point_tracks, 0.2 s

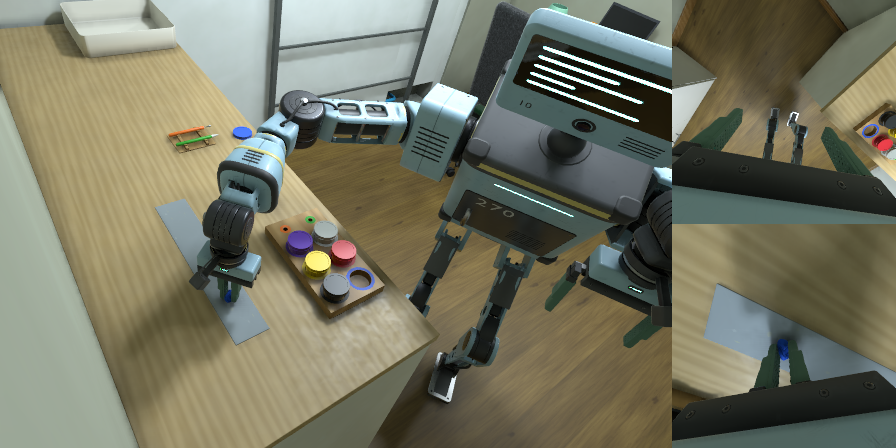R -220 144 911, -16 70 70, -96 -29 7, 13. L 390 147 673, -16 70 70, -89 -41 21, 110. Base. Camera 791, 16 -70 -70
0: (228.5, 254.9, 0.828)
1: (236.3, 295.0, 0.910)
2: (221.2, 290.2, 0.912)
10: (640.6, 270.1, 0.589)
11: (547.9, 299.8, 0.687)
12: (633.5, 338.9, 0.660)
base: (0.000, 0.000, 0.000)

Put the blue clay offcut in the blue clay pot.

0: (228.5, 248.9, 0.819)
1: (235.6, 289.7, 0.901)
2: (222.0, 285.3, 0.903)
10: (640.5, 270.1, 0.589)
11: (547.8, 299.8, 0.687)
12: (633.4, 338.9, 0.660)
